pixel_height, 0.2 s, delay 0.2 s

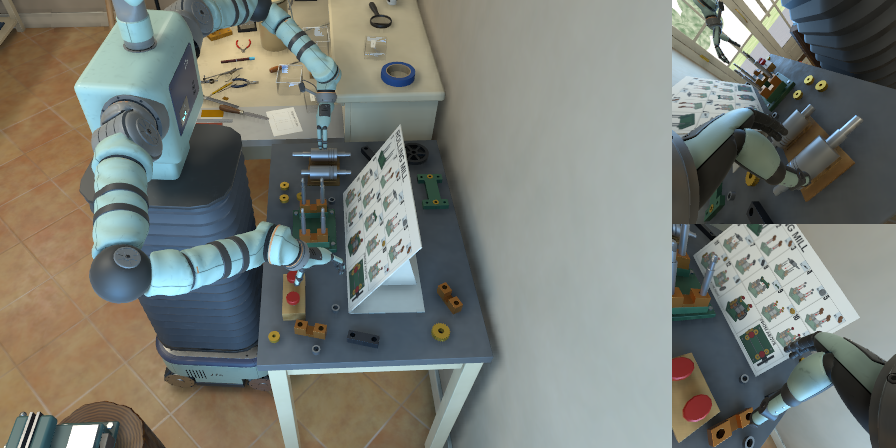R -40 941 669, 0 100 0, 92 0 39, 81, tips 13 -11 103, 18 89 104, 3 90 105. L -43 1024 1248, -1 100 0, 0 0 100, 58, tips 13 -4 105, 18 -74 106, 4 -75 105. Base. Camera 1113, 0 75 66, 100 0 0

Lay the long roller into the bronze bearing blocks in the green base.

R317274172500500500500t500500500i500500500m500500500 L321141076500500499501t500500500i500500500m500500500
